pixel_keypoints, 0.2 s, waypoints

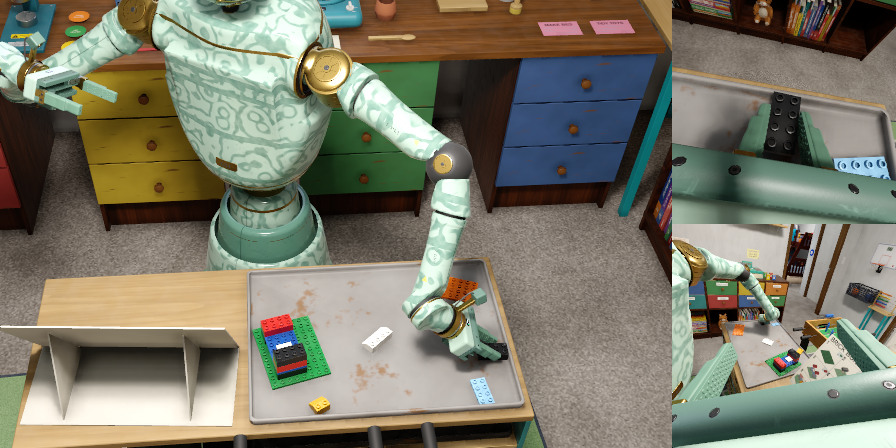R -471 -237 1648, 91 38 -19, -32 33 -89, 110. L 333 263 1803, 74 45 50, 4 71 -70, 30. Base. Camera 1490, 2 -70 -71

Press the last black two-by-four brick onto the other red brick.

R207285500277307500238327500 L613628497653683489654660486 B500500500
